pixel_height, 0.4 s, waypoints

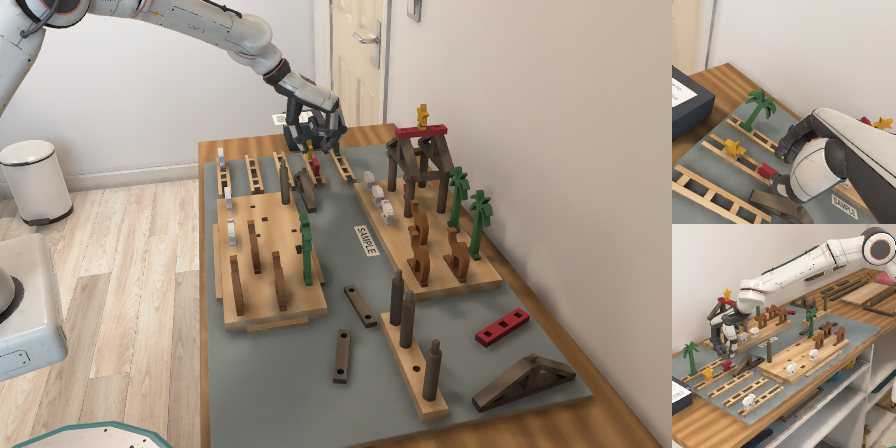R -56 525 1159, 0 100 -1, 98 0 21, 28, tips 22 42 177, 34 91 178, 9 91 178, -14 57 94, -31 56 84. Base. Camera 630, -1 54 84, 100 1 0

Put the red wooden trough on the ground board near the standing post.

R314153079501499501499t500501500i500499500m500499500r500500500l501500500 B500500500
